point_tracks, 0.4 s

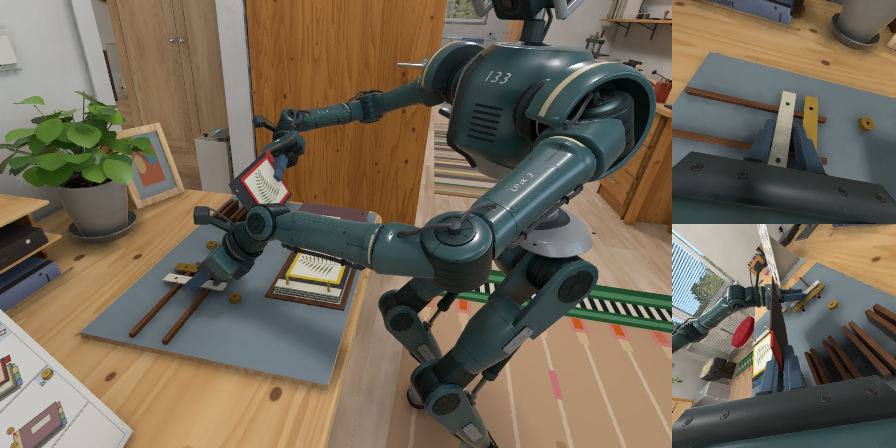R -144 -114 918, -9 77 -63, -83 29 47, 4. L -261 102 731, -73 51 46, 22 -47 86, 29. Base. Camera 1255, 3 -88 -48
0: (283.4, 143.1, 0.994)
1: (278.6, 173.6, 0.912)
2: (270.9, 177.2, 0.924)
10: (236.1, 246.7, 0.675)
11: (204.2, 269.5, 0.752)
12: (190.8, 284.7, 0.710)
base: (0.000, 0.000, 0.000)

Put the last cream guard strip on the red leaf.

0: (294.3, 147.9, 0.967)
1: (292.2, 178.6, 0.884)
2: (287.1, 183.4, 0.896)
10: (236.1, 246.7, 0.675)
11: (200.4, 273.8, 0.739)
12: (194.9, 280.0, 0.722)
